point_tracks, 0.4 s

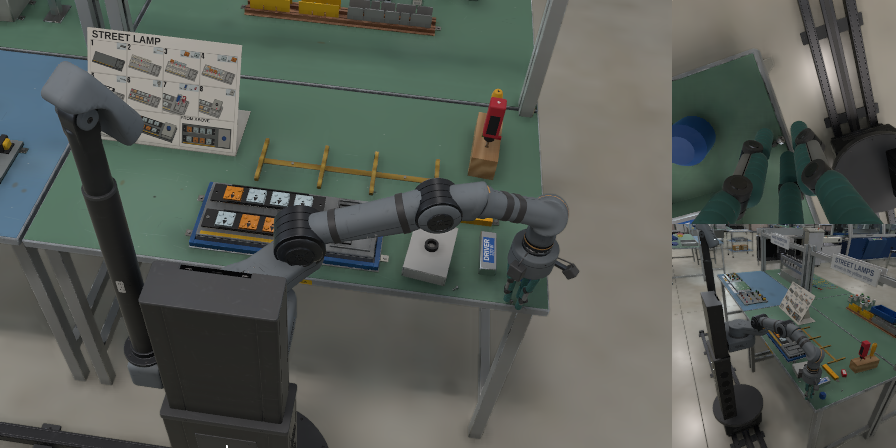R 421 174 1747, -4 65 76, 28 74 -62, 22. Base. Camera 1453, 3 -65 -76
0: (526.9, 266.2, 1.656)
1: (510.9, 290.2, 1.759)
2: (518.5, 304.3, 1.734)
base: (0.000, 0.000, 0.000)

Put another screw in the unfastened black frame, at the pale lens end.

0: (525.9, 269.3, 1.663)
1: (510.0, 293.1, 1.766)
2: (517.7, 307.2, 1.741)
